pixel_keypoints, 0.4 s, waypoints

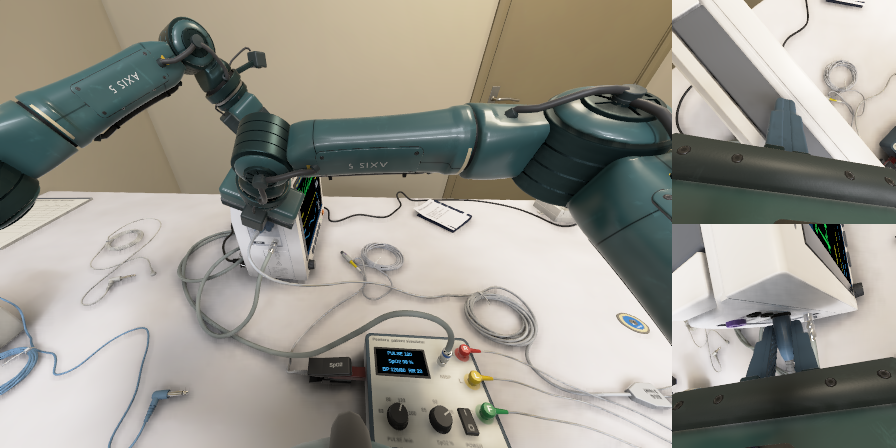R -138 -4 436, -29 36 89, 92 36 16, 17. L -125 -169 505, 48 47 75, 56 50 -67, 0. Base. Camera 423, 0 -83 -56

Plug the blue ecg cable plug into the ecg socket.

R431447538424488534434493527 L402326528445397520441394520 B500500500
